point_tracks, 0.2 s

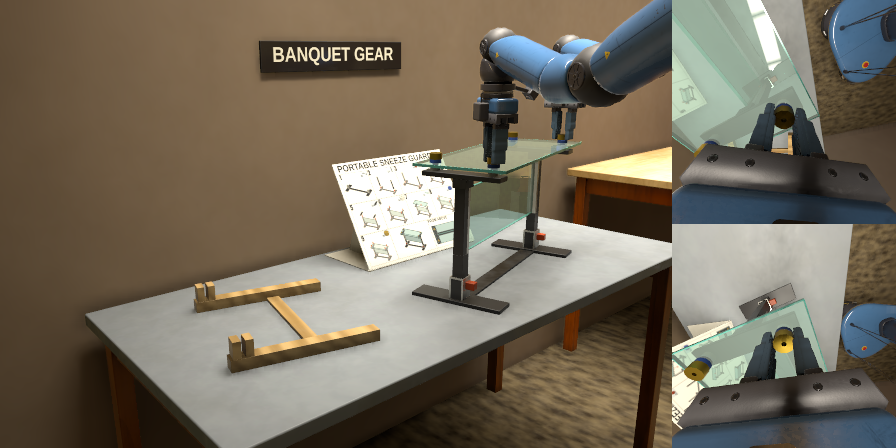R 617 -243 1645, 3 97 25, 66 17 -73, 26. L 334 -141 1275, 2 97 25, 21 24 -95, 26. Base. Camera 532, -2 -97 -25
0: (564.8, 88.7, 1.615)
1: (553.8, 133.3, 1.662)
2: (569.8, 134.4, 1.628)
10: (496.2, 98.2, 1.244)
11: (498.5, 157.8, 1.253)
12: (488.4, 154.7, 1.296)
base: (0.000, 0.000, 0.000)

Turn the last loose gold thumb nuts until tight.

0: (564.6, 89.3, 1.616)
1: (557.0, 133.6, 1.665)
2: (566.2, 135.1, 1.627)
10: (496.0, 98.3, 1.244)
11: (493.8, 157.7, 1.257)
12: (492.6, 155.0, 1.293)
